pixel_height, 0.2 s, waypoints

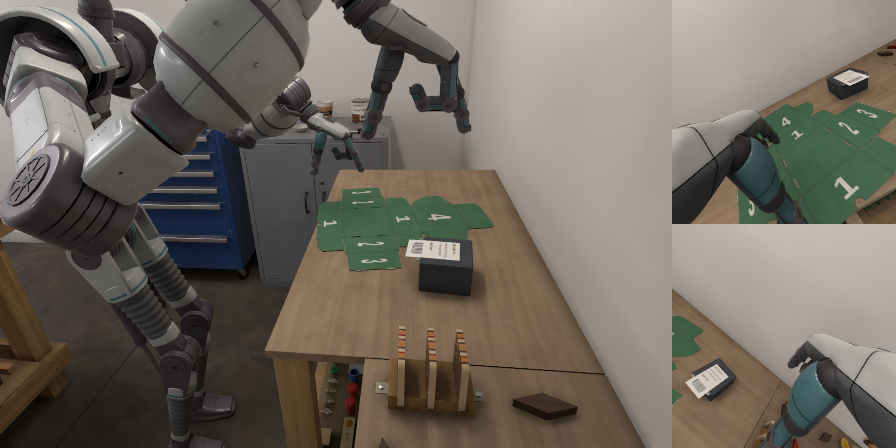R 112 157 622, 0 100 0, 100 0 2, 85, tips 21 -14 152, 22 129 153, 9 54 93. L -19 417 1195, 5 99 -15, -98 7 18, 85, tips 21 14 152, 22 -129 153, 9 -55 93. Base. Camera 559, -3 45 89, 100 6 0

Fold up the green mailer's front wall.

R416124402500500500501t500500500i500500500m500500500 L333173139497504497501t500500500i500500500m500500500 B500500500
